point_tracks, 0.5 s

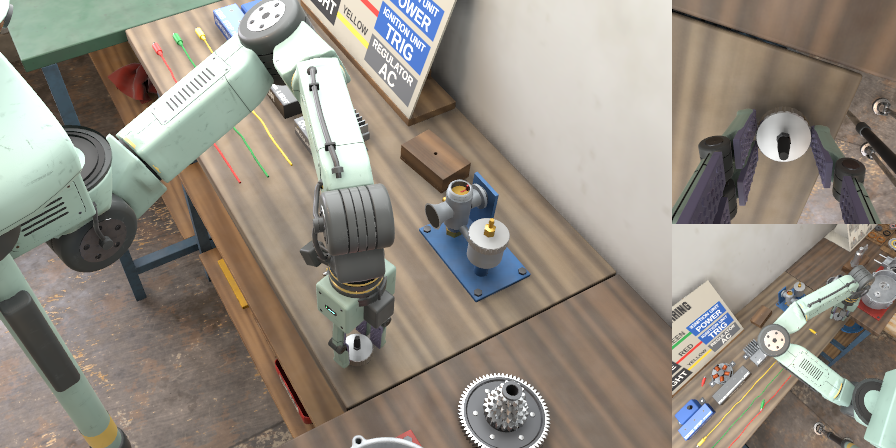R 27 154 949, 2 64 76, -71 55 -44, 41. Base. Camera 1710, -2 -64 -77
0: (355.5, 287.9, 0.857)
1: (371.6, 326.8, 0.962)
2: (338.8, 356.1, 0.935)
base: (0.000, 0.000, 0.000)

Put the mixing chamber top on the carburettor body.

0: (388.6, 218.9, 0.845)
1: (386.3, 263.2, 0.954)
2: (383.6, 296.0, 0.921)
